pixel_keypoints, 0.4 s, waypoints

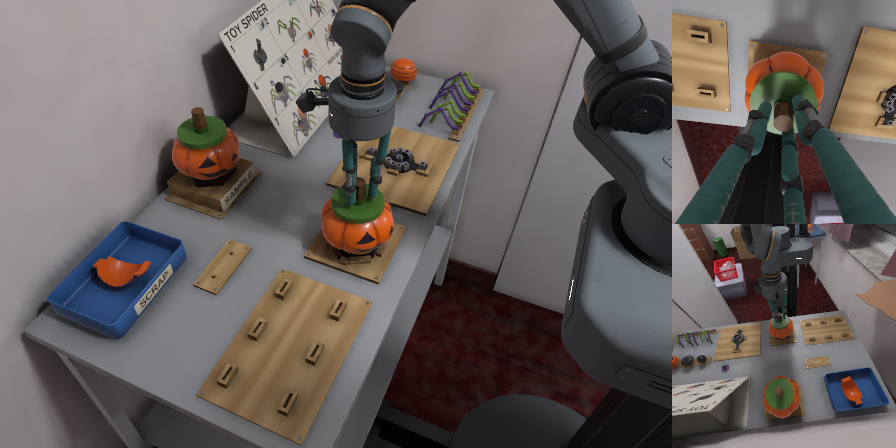R 39 -61 910, 0 69 72, -43 -65 62, 32. Base. Camera 757, 0 -69 -72

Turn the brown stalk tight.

R524361500537449514507442487 B500500500
